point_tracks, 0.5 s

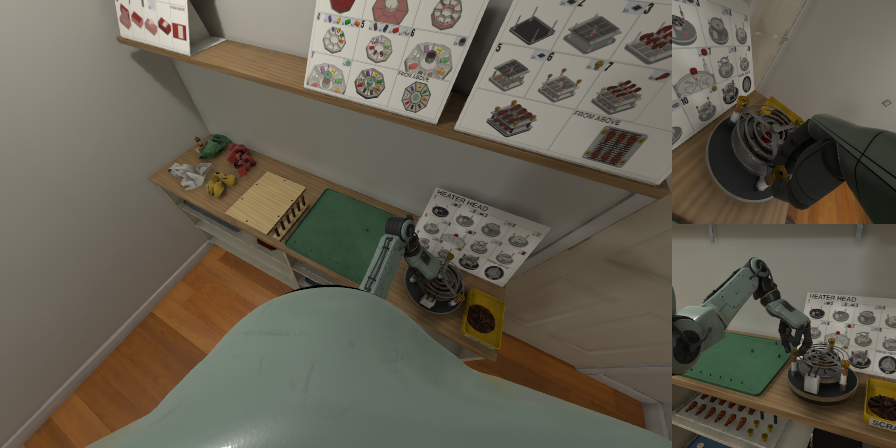R 308 182 838, 0 56 83, 86 42 -29, 18, tips 17 35 149, 32 73 150, 7 73 150, -13 52 67. Base. Camera 1807, 0 -56 -83
0: (428.2, 257.7, 0.739)
1: (412.3, 269.2, 0.843)
2: (422.2, 274.2, 0.832)
3: (0.017, 0.035, 0.149)
4: (0.032, 0.073, 0.150)
5: (0.007, 0.073, 0.150)
6: (-0.013, 0.052, 0.067)
base: (0.000, 0.000, 0.000)

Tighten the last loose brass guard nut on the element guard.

0: (446.0, 253.2, 0.678)
1: (423.3, 265.7, 0.784)
2: (440.6, 271.9, 0.771)
3: (0.019, 0.025, 0.149)
4: (0.031, 0.086, 0.150)
5: (0.008, 0.086, 0.150)
6: (-0.013, 0.048, 0.075)
